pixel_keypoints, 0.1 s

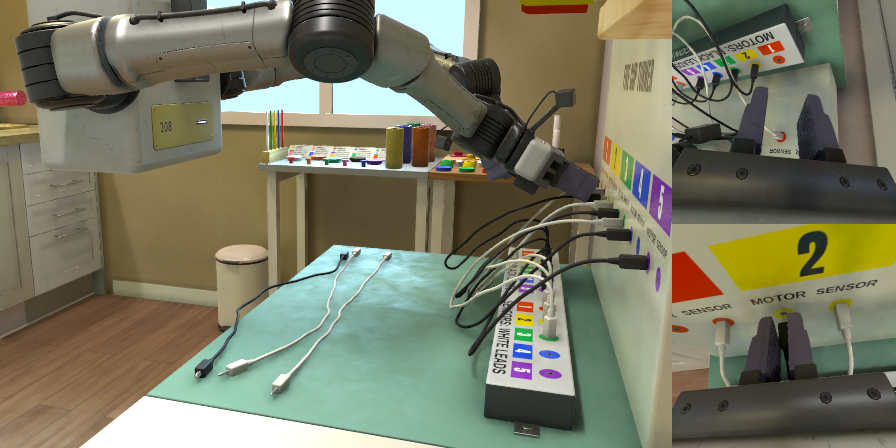R 371 -56 941, 85 51 -15, -29 20 -93, 11. L 296 -94 1111, 28 95 -15, 78 -13 61, 30. Base. Camera 323, 1 -98 -22

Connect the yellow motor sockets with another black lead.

R679384498750442492751444503 L645326500 B500500500
